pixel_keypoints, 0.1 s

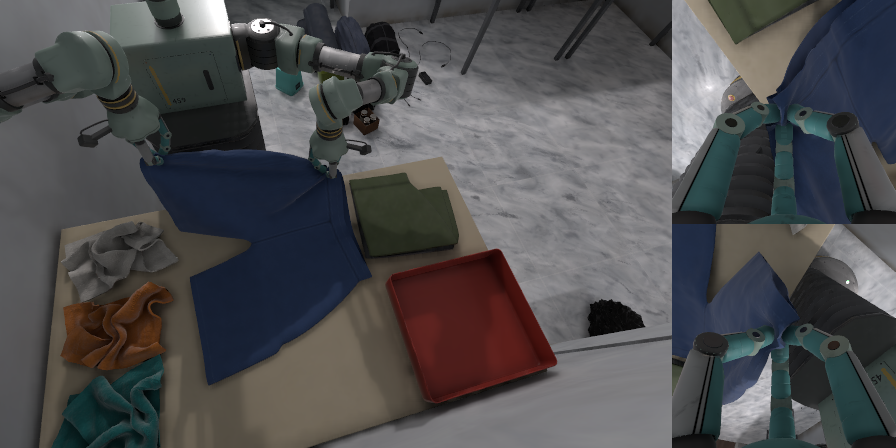R -397 -157 734, -5 43 90, -27 -88 40, 6, tips 0 -18 144, 9 0 146, -5 -2 146. L -21 -145 881, -4 44 90, 27 87 -41, 5, tips 0 11 146, 9 -5 146, -9 -5 145. Base. Camera 897, 5 -44 -90

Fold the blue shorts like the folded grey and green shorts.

R290325476320398473318374485t500520489i468487474m533486471 L491364484493422481489400491t500474483i469517473m529516475 B500500500
